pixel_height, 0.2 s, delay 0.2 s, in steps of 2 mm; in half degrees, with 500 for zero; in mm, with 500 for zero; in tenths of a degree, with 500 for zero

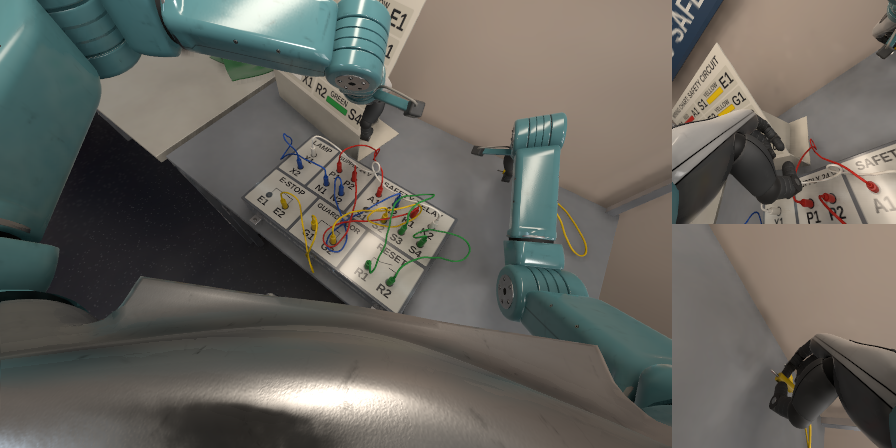R 459 480 381, 26 95 -17, 57 -1 82, 1, tips 17 34 106, 19 57 107, 7 43 65. L 72 335 386, -1 100 2, -35 2 -94, 11, tips 18 -28 106, 17 -66 107, 6 -43 74. Base. Camera 1355, 0 90 44, 100 0 0

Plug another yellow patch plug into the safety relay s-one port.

R501168452489473480499t500506497i501493497m500501498 L382123518500507501501t500500500i500500500m500500500 B500500500
